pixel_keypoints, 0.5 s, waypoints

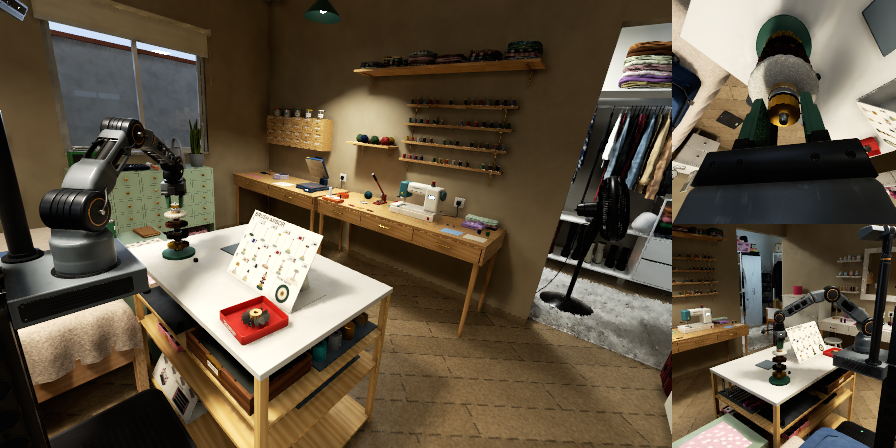R -741 -89 1386, -8 95 31, 96 -1 28, 39. Base. Camera 1428, 8 -95 -31

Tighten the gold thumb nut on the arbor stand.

R337431501330471495348470506 B500500500
